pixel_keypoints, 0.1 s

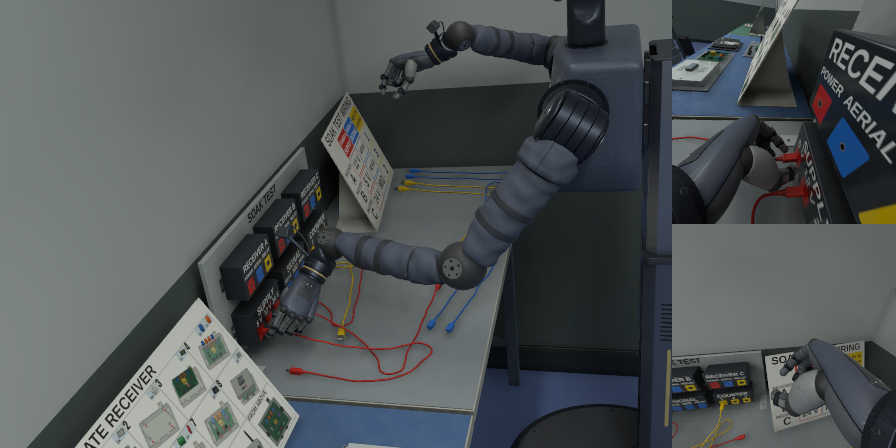R 137 -332 1972, -43 90 2, -75 -37 54, 13, tips 15 27 124, 15 66 126, 6 44 74, -10 40 66, -21 39 60. L -139 223 1663, -55 72 43, 8 -47 88, 11, tips 15 -29 124, 15 -65 126, 6 -44 72, -10 -41 64, -22 -40 58. Base. Camera 953, -15 -89 -43

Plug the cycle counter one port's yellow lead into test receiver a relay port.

R573240500559308499547300501t500500500i499500500m500500500r500500499l500501500 L464595499436644501434660497t500501500i500500500m500500502r500500501l501500501 B500500500
